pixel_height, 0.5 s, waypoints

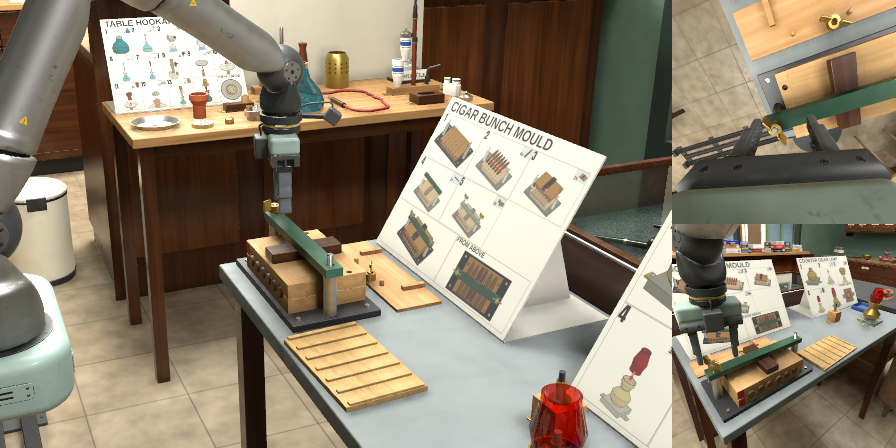R -91 490 1418, 0 100 0, 17 0 -98, 62. Camera 612, 0 35 94, 100 0 0

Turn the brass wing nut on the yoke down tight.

R280207122501463500499
